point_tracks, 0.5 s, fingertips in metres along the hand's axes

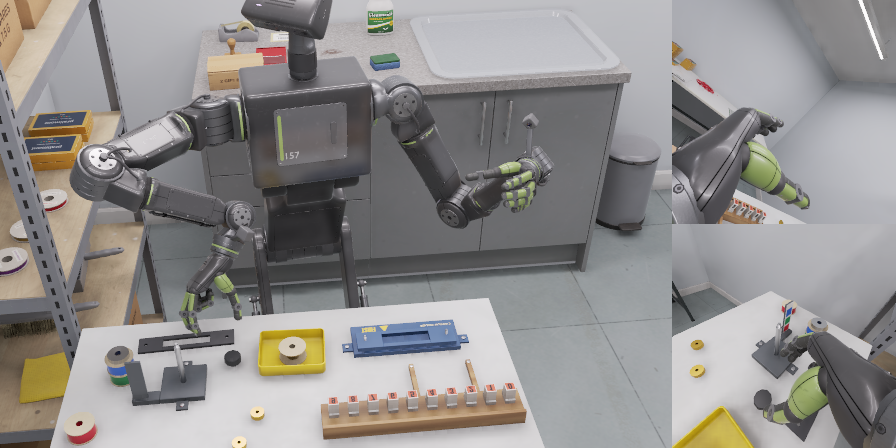R -246 201 1576, 24 96 15, -89 28 -35, 74, tips 15 2 124, 24 91 126, 6 91 125, -9 40 66, -21 39 59. L 295 -79 1477, -90 19 -39, -42 -25 87, 96, tips 15 12 123, 21 -106 124, 4 -106 125, -13 -107 122, -28 -104 102. Base. Camera 2023, -3 -82 -58
0: (200.1, 265.2, 1.558)
1: (237.1, 313.1, 1.592)
2: (193.9, 328.0, 1.559)
3 thumb: (0.015, 0.002, 0.124)
4 index: (0.024, 0.091, 0.126)
5 middle: (0.006, 0.091, 0.125)
6 ring: (-0.009, 0.040, 0.066)
7 little: (-0.021, 0.039, 0.059)
10: (537.4, 172.1, 1.524)
11: (470.4, 176.2, 1.528)
12: (506.4, 188.3, 1.427)
13 thumb: (0.015, 0.012, 0.123)
14 index: (0.021, -0.106, 0.124)
15 middle: (0.004, -0.106, 0.125)
16 ring: (-0.013, -0.107, 0.122)
17 little: (-0.028, -0.104, 0.102)
base: (0.000, 0.000, 0.000)

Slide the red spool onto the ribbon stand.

0: (141.2, 281.2, 1.523)
1: (179.0, 331.6, 1.552)
2: (132.8, 345.3, 1.523)
4 index: (0.024, 0.092, 0.126)
10: (537.2, 171.7, 1.524)
11: (470.2, 175.9, 1.528)
12: (506.2, 187.9, 1.427)
